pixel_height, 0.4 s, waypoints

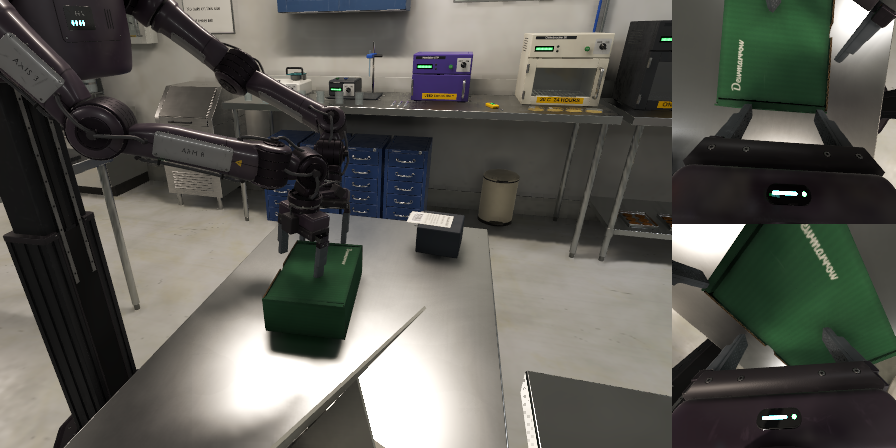R -83 450 792, -11 99 1, 69 9 -72, 110. L -37 458 910, -9 88 -47, -98 0 19, 90. Base. Camera 544, -1 42 91, 100 1 0

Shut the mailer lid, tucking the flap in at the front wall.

R297251110501500503499 L323232094502499499501 B500500500
